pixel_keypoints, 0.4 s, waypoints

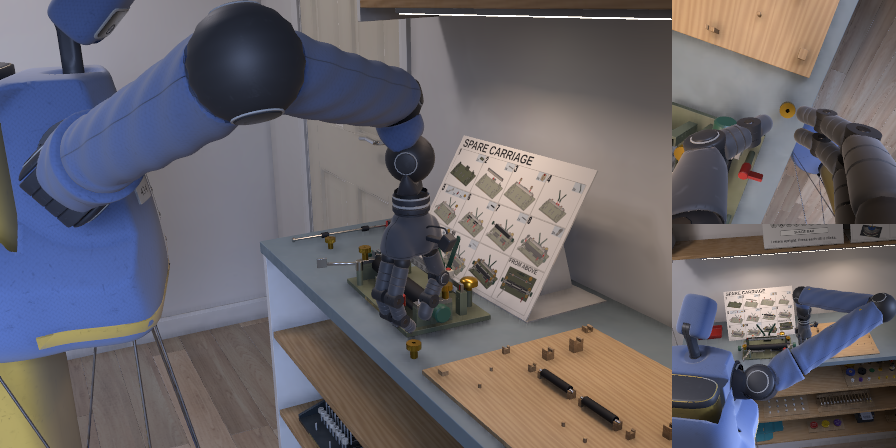R 129 148 1235, 5 95 31, -78 23 -58, 27, tips 0 -26 176, 15 24 178, -15 24 178. Base. Camera 597, -5 -95 -30

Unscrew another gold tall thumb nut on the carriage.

R579507503595609490564609517t500501500i500500500m500499500
